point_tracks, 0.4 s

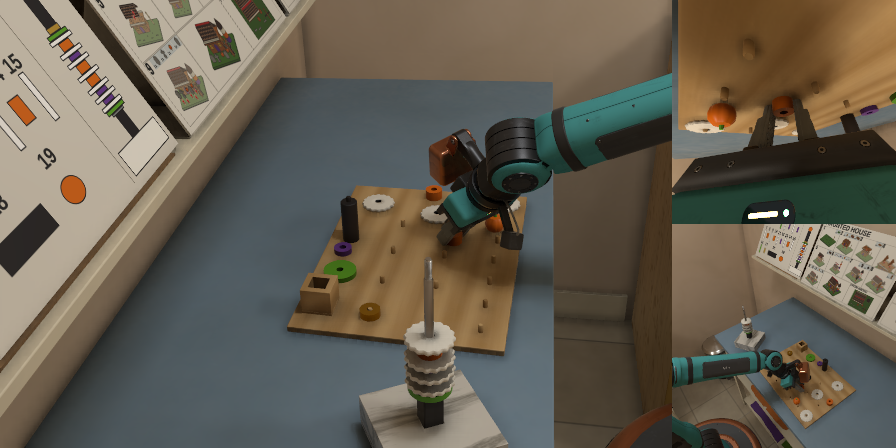R 184 13 1332, -27 47 84, -81 35 -46, 26. Camera 1564, -7 -85 -52
0: (484.5, 193.3, 1.232)
1: (463.3, 226.3, 1.343)
2: (441.2, 236.9, 1.322)

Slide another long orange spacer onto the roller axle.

0: (484.6, 179.9, 1.219)
1: (456.8, 217.3, 1.324)
2: (447.2, 221.8, 1.315)
